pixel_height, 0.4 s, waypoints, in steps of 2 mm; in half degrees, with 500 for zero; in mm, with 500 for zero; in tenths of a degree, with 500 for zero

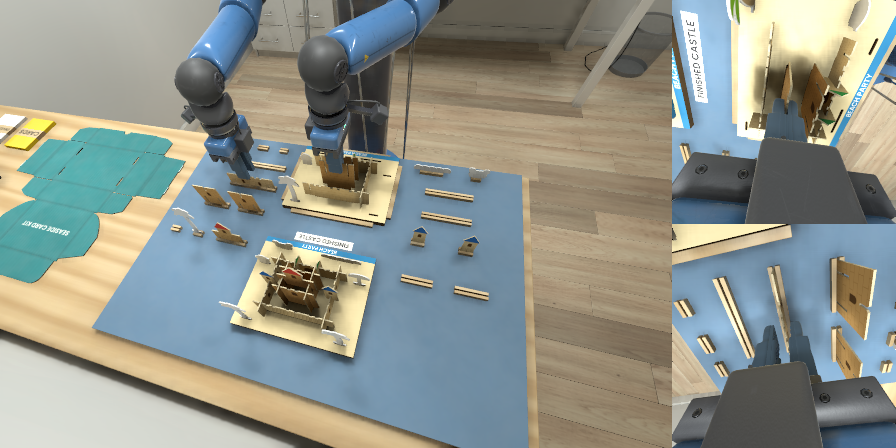R -261 526 484, 0 100 0, -28 0 -96, 15. L -46 493 449, 0 100 0, 27 0 96, 2. Base. Camera 1421, -8 85 52, 100 9 0

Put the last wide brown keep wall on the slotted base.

R248176435500500500500 L335168459500500500498 B500500500
